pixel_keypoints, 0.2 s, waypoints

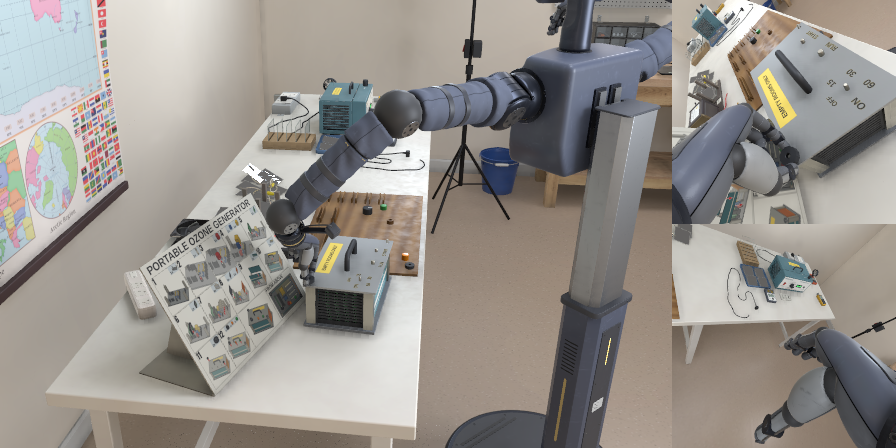R 701 -578 2100, 0 91 42, -60 -33 72, 96, tips 15 -12 123, 21 106 124, 4 106 125, -13 107 122, -28 104 102. L -64 122 1586, 0 91 42, -29 40 -87, 8, tips 15 -31 124, 15 -64 125, 6 -45 63, -11 -42 56, -22 -42 51. Base. Camera 909, 0 -91 -42

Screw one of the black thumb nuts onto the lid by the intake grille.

R733155500 L472507500469580503474575497t505463481i508539479m500500500r500500500l500500500 B500500500
